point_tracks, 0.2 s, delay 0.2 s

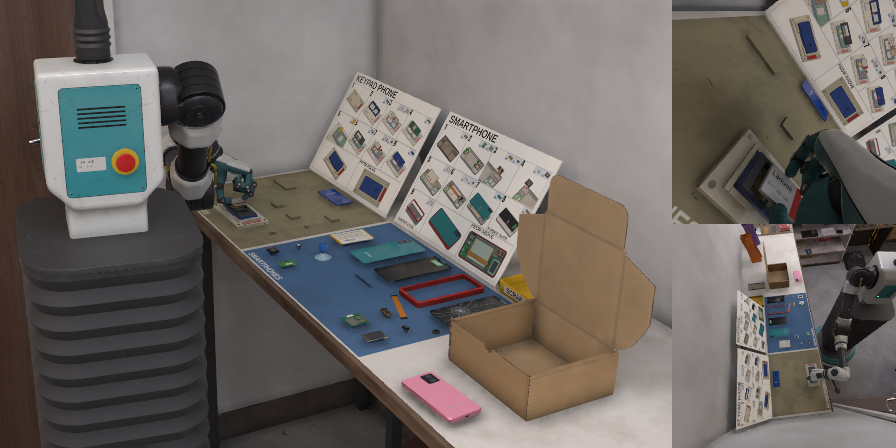R -243 -51 2566, 13 98 18, 84 -20 51, 18, tips 17 24 107, 17 68 108, 6 45 63, -10 42 56, -22 42 51. Base. Camera 956, 1 -93 -38
0: (230.2, 154.8, 2.545)
1: (230.5, 203.9, 2.557)
2: (243.8, 201.1, 2.576)
3: (0.017, 0.024, 0.107)
4: (0.017, 0.068, 0.108)
5: (0.006, 0.045, 0.063)
6: (-0.010, 0.042, 0.056)
7: (-0.022, 0.042, 0.051)
base: (0.000, 0.000, 0.000)

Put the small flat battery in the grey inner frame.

0: (227.7, 158.2, 2.547)
1: (233.4, 206.3, 2.565)
2: (241.3, 204.1, 2.576)
3: (0.017, 0.028, 0.105)
4: (0.017, 0.064, 0.106)
6: (-0.011, 0.042, 0.056)
7: (-0.021, 0.041, 0.051)
